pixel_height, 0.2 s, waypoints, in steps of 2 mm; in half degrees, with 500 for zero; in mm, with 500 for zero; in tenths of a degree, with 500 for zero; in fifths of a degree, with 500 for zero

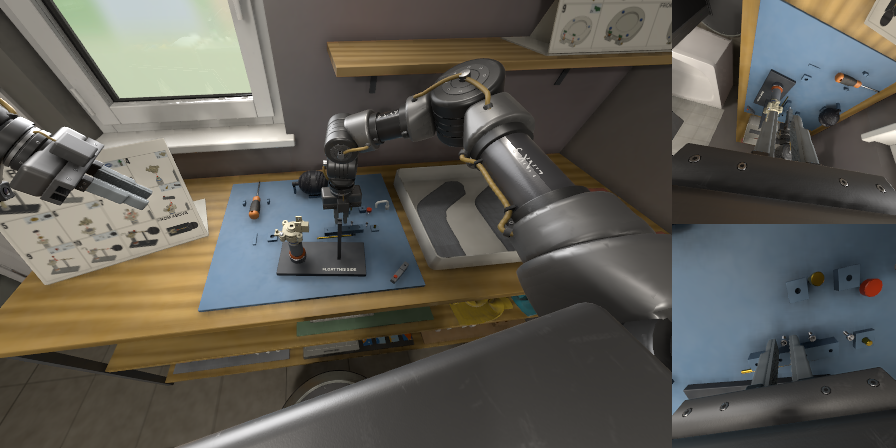R 16 537 476, 0 100 -1, 99 0 12, 16. L -349 273 295, 54 83 16, -28 0 96, 18. Base. Head -16 50. Camera 1400, 0 76 65, 100 0 0

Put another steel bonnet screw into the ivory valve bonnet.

R340220429500500500500 L139196564 B500500500
